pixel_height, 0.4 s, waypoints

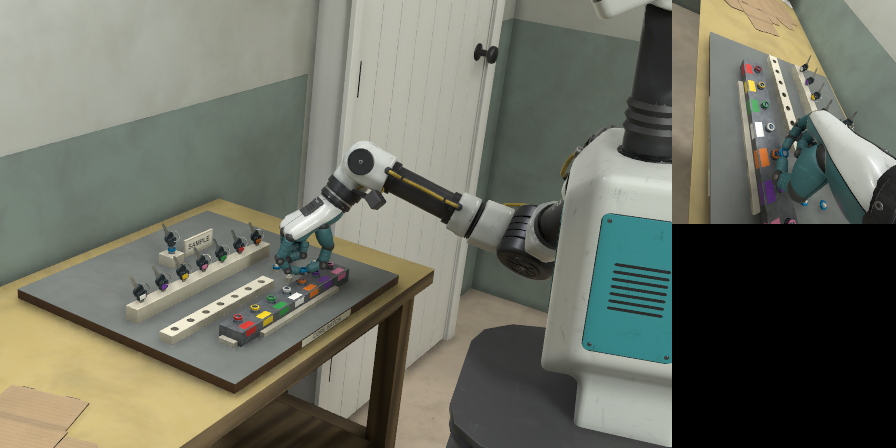R 3 711 1510, 0 100 1, -94 0 -34, 3, tips 18 33 106, 19 59 108, 6 43 67, -10 41 60, -21 40 55. Base. Camera 773, 3 38 93, 100 -9 0

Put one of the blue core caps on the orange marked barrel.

R300279054499501500497t500503499i501497498m500500500r500500500l501500500 B500500500
